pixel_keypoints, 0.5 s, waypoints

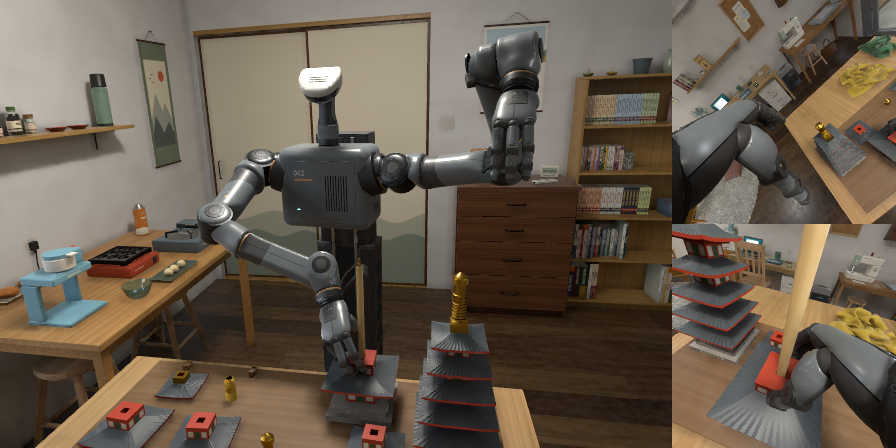R 53 296 985, 48 86 14, -22 28 -94, 52, tips 16 10 124, 26 79 125, 6 79 125, -14 43 56. L 297 -100 798, 4 96 28, 34 -27 90, 96, tips 17 13 122, 29 -106 123, 6 -107 125, -18 -107 121. Base. Camera 681, -4 -96 -28

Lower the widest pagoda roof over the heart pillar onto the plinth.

R497637504526691506519721500t500499500i500501500m500501500r500499500 L669310501666407500665423500 B500500500
